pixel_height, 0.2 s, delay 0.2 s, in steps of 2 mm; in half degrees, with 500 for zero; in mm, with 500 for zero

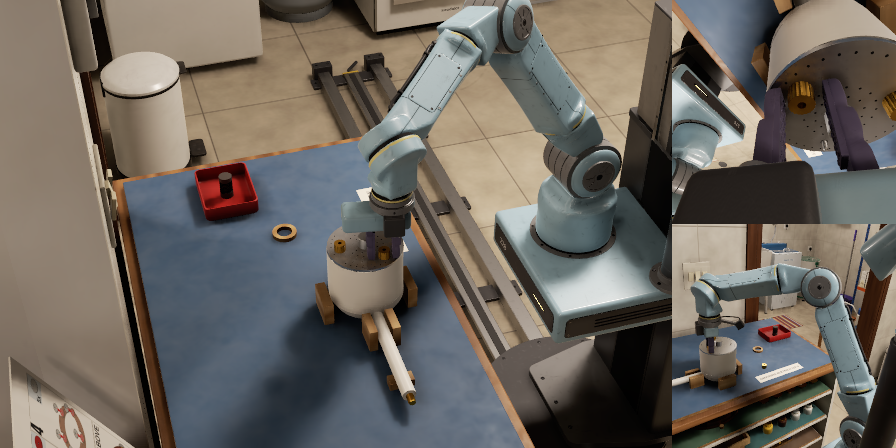R 54 1138 1354, 0 100 0, -100 0 -6, 27. Camera 2172, -2 62 78, 100 3 0

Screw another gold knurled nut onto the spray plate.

R388245517500406500500
